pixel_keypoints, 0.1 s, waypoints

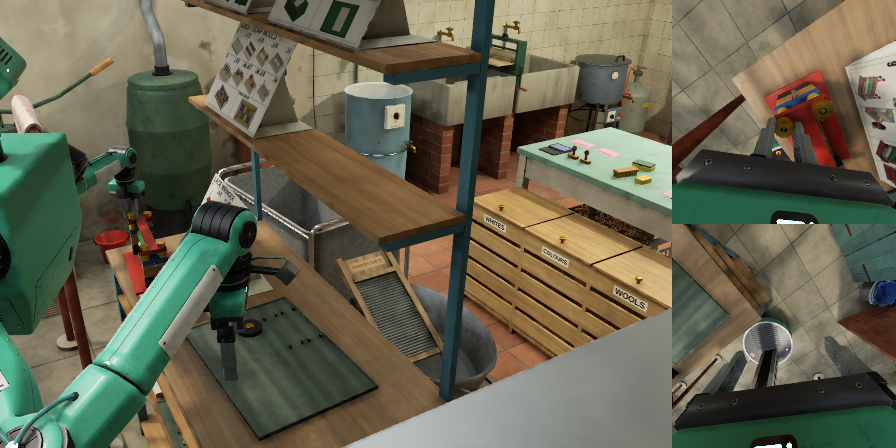R -159 194 996, 0 90 44, 5 44 -90, 110. L -705 -33 2187, 0 90 44, 98 9 -18, 24. Base. Camera 1957, 0 -90 -44

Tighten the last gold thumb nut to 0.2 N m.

R393585501 L291436501297485499295483502 B500500500
